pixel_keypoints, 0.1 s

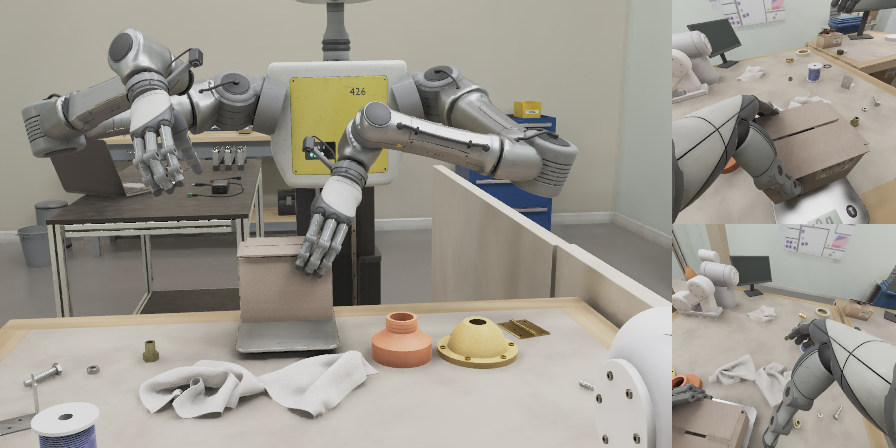R -217 -70 1060, 45 87 18, -7 24 -97, 104, tips 7 -28 125, 25 129 124, 7 129 125, -12 129 121. L -54 53 1196, -45 88 18, -6 -23 97, 104, tips 10 4 133, 25 -118 131, 7 -117 132, -11 -118 129. Camera 455, -2 -98 -22

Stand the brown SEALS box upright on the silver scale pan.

R316322500t500500500i500500500m500500500r500500500 L498463502466542497467569508t495482500i498518505m501506501r500505502
